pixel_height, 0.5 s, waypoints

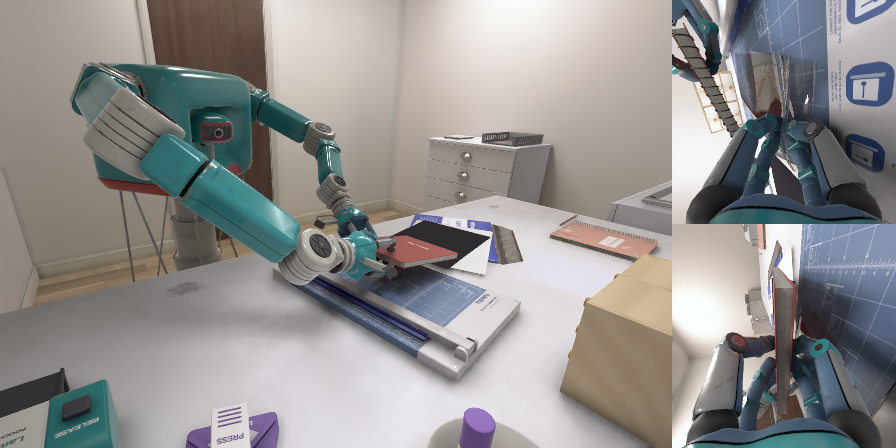R 98 288 629, 66 28 69, -65 68 34, 15, tips 0 -18 121, 10 0 121, 0 10 120, -20 0 122. L 82 343 758, 42 53 -74, -80 60 -3, 0, tips 0 5 123, 8 0 124, 0 -9 126, -5 0 123. Camera 376, 0 34 94, 100 -1 0

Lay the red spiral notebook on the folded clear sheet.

R381259074498500501485t498534472i466496470m495463464r544499438 L367251032500500500499t500466467i456500448m500546441r541500447
